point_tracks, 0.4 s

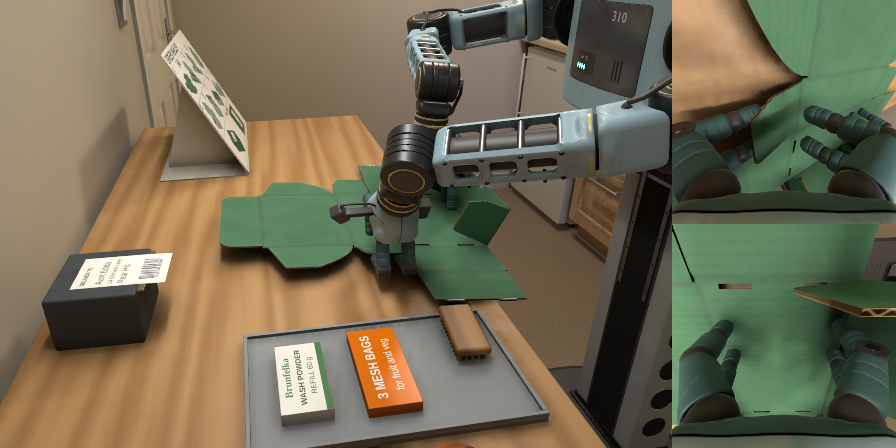R 157 -47 1053, -8 90 42, 98 1 18, 103, tips 19 -61 131, 19 58 132, -19 58 132, -19 -60 132. L 74 39 864, -8 53 84, -14 -84 52, 33, tips 18 25 109, 19 -25 110, -19 -26 110, -19 25 110. Base. Camera 1322, -2 -90 -44
0: (427.4, 137.0, 1.003)
1: (386.5, 197.8, 1.043)
2: (448.5, 198.7, 1.064)
3: (0.019, -0.061, 0.131)
4: (0.019, 0.058, 0.132)
5: (-0.019, 0.058, 0.132)
6: (-0.019, -0.060, 0.132)
10: (395.2, 204.9, 0.763)
11: (379.1, 233.3, 0.878)
12: (385.6, 263.0, 0.850)
13: (0.018, 0.025, 0.109)
14: (0.019, -0.025, 0.110)
15: (-0.019, -0.026, 0.110)
16: (-0.019, 0.025, 0.110)
base: (0.000, 0.000, 0.000)

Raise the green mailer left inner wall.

0: (420.7, 143.1, 1.006)
1: (385.7, 206.2, 1.051)
2: (448.6, 201.0, 1.067)
3: (0.019, -0.060, 0.131)
4: (0.019, 0.060, 0.131)
5: (-0.019, 0.060, 0.131)
10: (386.8, 171.6, 0.786)
11: (373.4, 206.6, 0.899)
12: (379.8, 233.9, 0.870)
15: (-0.019, -0.025, 0.110)
